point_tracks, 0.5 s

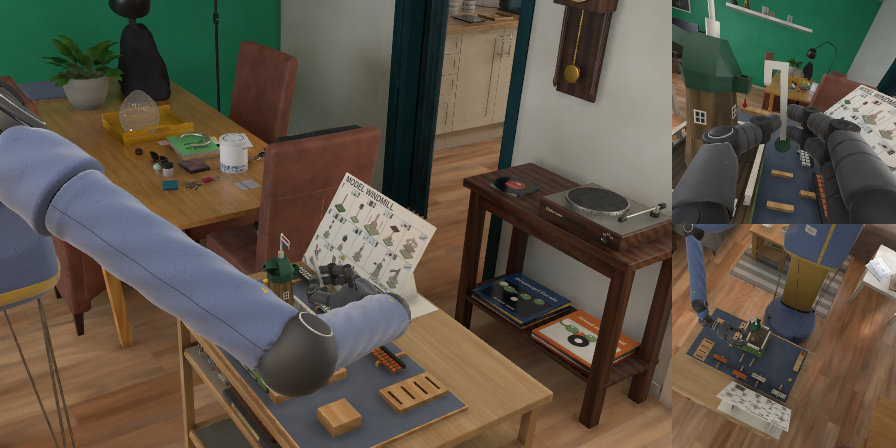R -34 129 1779, -55 -27 79, 81 -39 43, 3, tips 0 -14 175, 15 11 178, -15 12 178. Base. Camera 1126, 4 -90 -44
0: (349.2, 295.6, 1.685)
1: (316.4, 279.9, 1.775)
2: (324.4, 275.7, 1.784)
3: (0.000, -0.014, 0.175)
4: (0.015, 0.011, 0.178)
5: (-0.015, 0.012, 0.178)
base: (0.000, 0.000, 0.000)

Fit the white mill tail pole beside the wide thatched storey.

0: (331.3, 300.0, 1.688)
1: (300.7, 278.0, 1.775)
2: (307.9, 274.5, 1.783)
3: (0.000, -0.004, 0.171)
4: (0.015, 0.002, 0.175)
5: (-0.015, 0.003, 0.174)
